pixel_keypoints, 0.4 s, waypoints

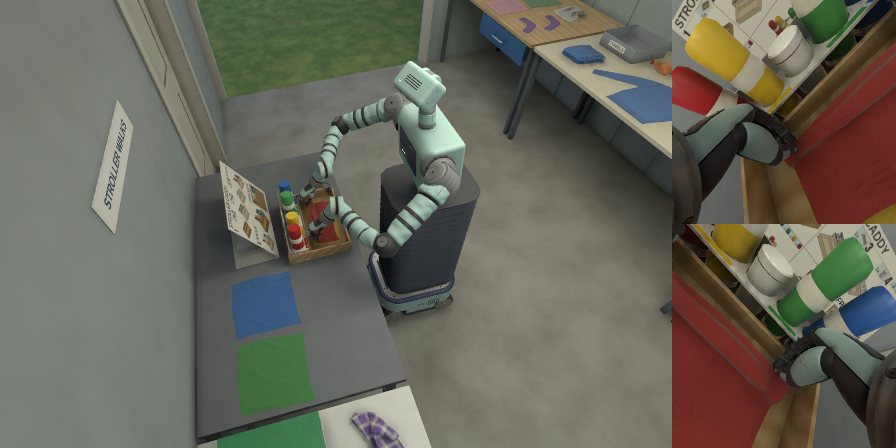R -132 -95 1785, 7 64 77, -97 23 -11, 0, tips 12 41 101, 17 45 104, 4 45 104. L -83 52 1664, 7 63 77, 97 -24 11, 0, tips 14 -35 103, 19 -47 105, 4 -45 104. Base. Camera 1356, -7 -64 -77

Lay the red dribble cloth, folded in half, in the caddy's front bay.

R468441499474467499467469498t501488502i500507500m500508501 L477490499483515499476517498t498508500i499495500m500492501 B500500500
